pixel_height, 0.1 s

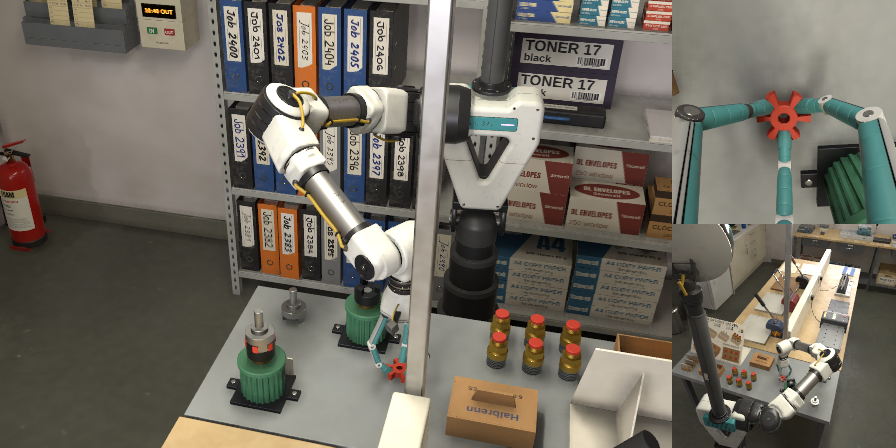R 123 1064 1156, 0 100 0, -67 0 75, 24, tips 0 -18 198, 15 9 199, -17 11 199. Base. Camera 1077, 0 53 85, 100 0 0

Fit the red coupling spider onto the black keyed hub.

R398368013500500500486t500516494i478488491m520488492 B500500500
